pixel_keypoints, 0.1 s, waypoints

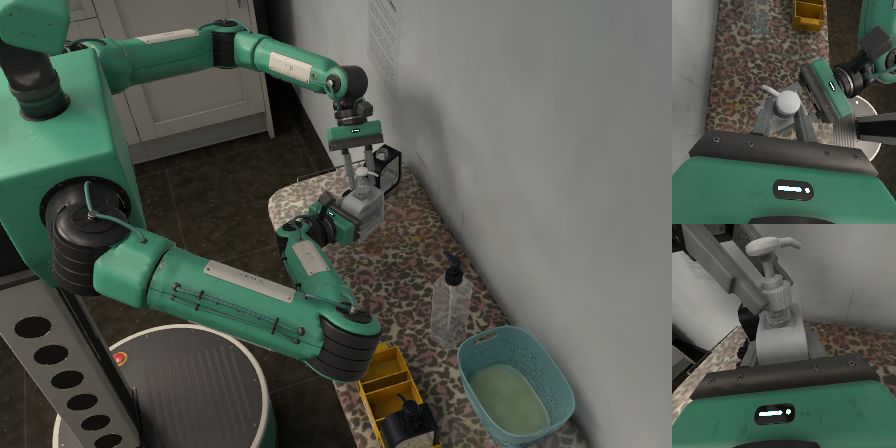R 63 -43 1467, 69 -40 61, 72 47 -51, 50. L 55 -90 1422, 17 98 10, -98 18 -10, 31. Base. Camera 1882, -6 -69 -72

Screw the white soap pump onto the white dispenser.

R489502500517461498537478501 L516350500515437500535432499 B500500500
